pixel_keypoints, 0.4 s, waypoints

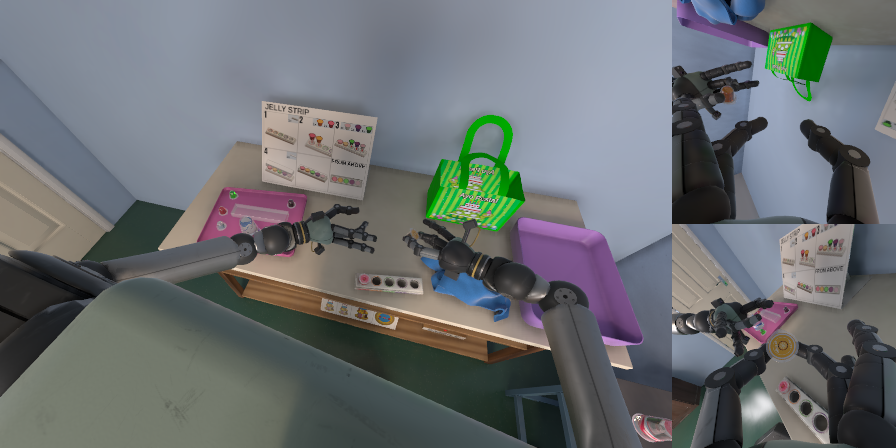R 200 36 680, -74 -36 57, 67 -25 70, 18, tips 0 -20 144, 23 77 145, 0 16 146, -23 77 145. L 61 -17 721, 93 -24 27, -36 -68 64, 37, tips 0 28 145, 23 -98 133, 0 -27 147, -23 -97 133. Base. Head 22 55. Camera 790, 0 -57 -82

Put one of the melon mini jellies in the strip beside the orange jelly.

R604558530558539553563534533t500504499i500500500m500492497r500500500 L451492515484470553494475530t500501500i500495495m500499500r500495496 B500500500 E499500
